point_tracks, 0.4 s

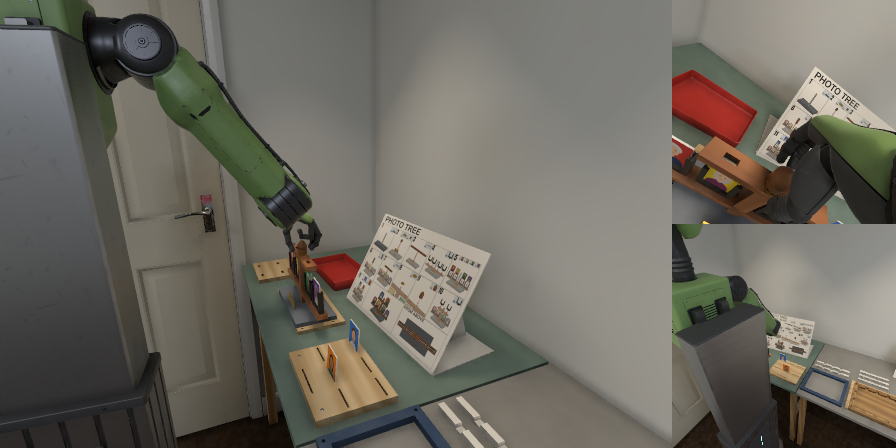R -101 67 1063, 5 97 23, 96 -11 26, 42, tips 14 18 124, 24 75 125, 6 75 125, -10 40 65. Base. Camera 558, -3 -96 -28
0: (297.9, 205.6, 1.036)
1: (290.5, 246.7, 1.055)
2: (311.0, 244.1, 1.071)
3: (0.014, 0.018, 0.124)
4: (0.024, 0.075, 0.125)
5: (0.006, 0.075, 0.125)
6: (-0.010, 0.040, 0.065)
base: (0.000, 0.000, 0.000)

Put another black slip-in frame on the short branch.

0: (294.9, 190.1, 1.026)
1: (289.5, 232.3, 1.044)
2: (310.2, 229.0, 1.059)
4: (0.023, 0.075, 0.125)
6: (-0.010, 0.041, 0.065)
